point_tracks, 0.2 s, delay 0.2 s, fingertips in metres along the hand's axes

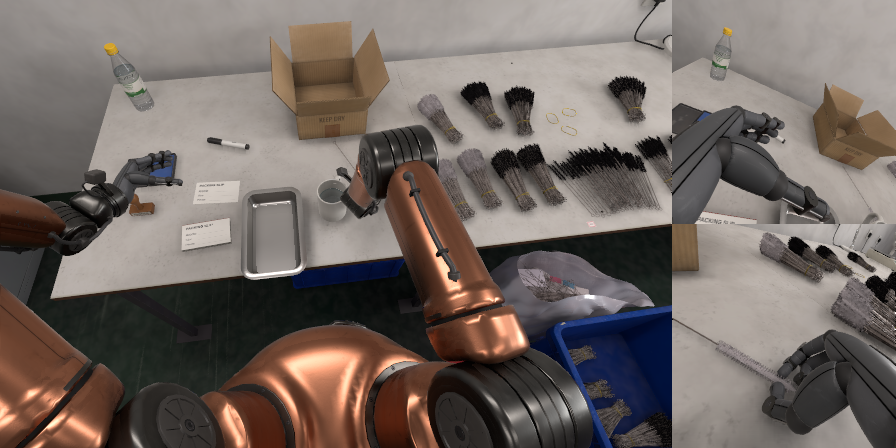R 100 -97 991, -23 8 97, 87 -42 24, 2, tips 14 27 90, 16 46 91, 5 37 58, -8 34 52. L -337 -114 696, 85 -23 48, 50 65 -57, 81, tips 13 10 103, 18 -89 104, 3 -89 105, -11 -90 102. Camera 809, 0 -50 -87
0: (384.2, 181.5, 0.874)
1: (366.0, 191.3, 0.988)
2: (372.3, 188.3, 0.994)
3 thumb: (0.014, 0.027, 0.090)
4 index: (0.016, 0.046, 0.091)
5 middle: (0.005, 0.037, 0.058)
6 ring: (-0.008, 0.034, 0.052)
10: (101.8, 176.9, 0.638)
11: (176.4, 181.6, 0.668)
12: (165.4, 154.0, 0.725)
13 thumb: (0.013, 0.010, 0.103)
14 index: (0.018, -0.089, 0.104)
15 middle: (0.003, -0.089, 0.105)
16 ring: (-0.011, -0.090, 0.102)

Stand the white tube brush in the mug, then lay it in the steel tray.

0: (384.6, 181.4, 0.873)
1: (366.6, 191.1, 0.987)
2: (372.4, 188.4, 0.992)
3 thumb: (0.015, 0.032, 0.088)
4 index: (0.017, 0.039, 0.088)
5 middle: (0.005, 0.037, 0.055)
6 ring: (-0.008, 0.034, 0.049)
10: (101.8, 176.9, 0.638)
11: (176.5, 181.7, 0.667)
12: (165.4, 154.0, 0.725)
